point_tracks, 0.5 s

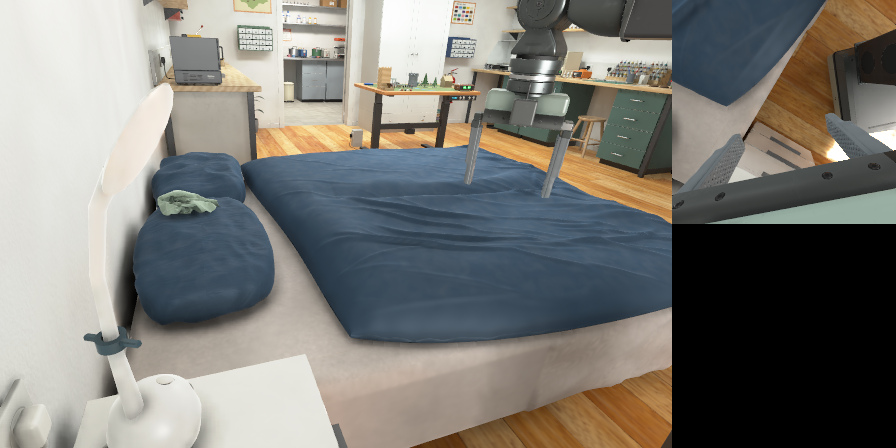R 286 -70 635, -4 90 43, 90 22 -38, 110. Camera 524, 4 -90 -43
0: (523.5, 107.2, 0.584)
1: (465.5, 174.5, 0.660)
2: (548.6, 188.4, 0.610)

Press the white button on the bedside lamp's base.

0: (504.0, 107.3, 0.575)
1: (463.1, 178.8, 0.639)
2: (513.1, 188.1, 0.603)
